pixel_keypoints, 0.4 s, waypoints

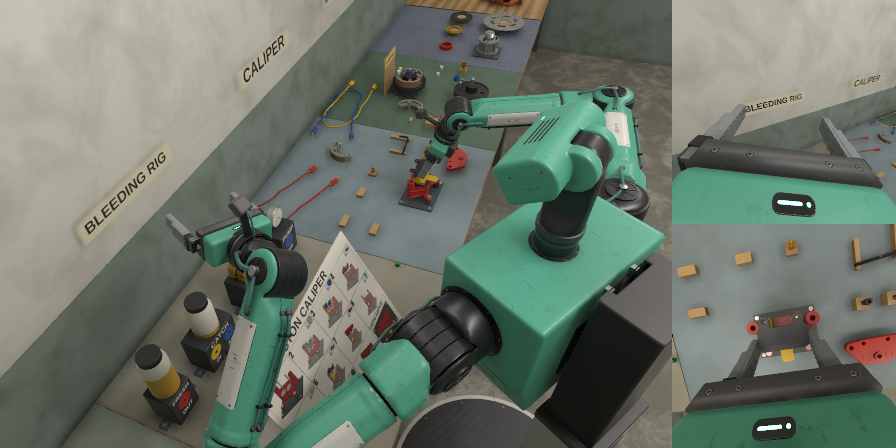R 267 -171 1539, -27 57 77, 40 -66 63, 71. L -223 -23 886, -66 -45 60, 75 -33 57, 110. Base. Camera 1099, -6 -70 -71

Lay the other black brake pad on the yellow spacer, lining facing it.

R606374505584428507592404503 L407529500401462500333497500 B500500500
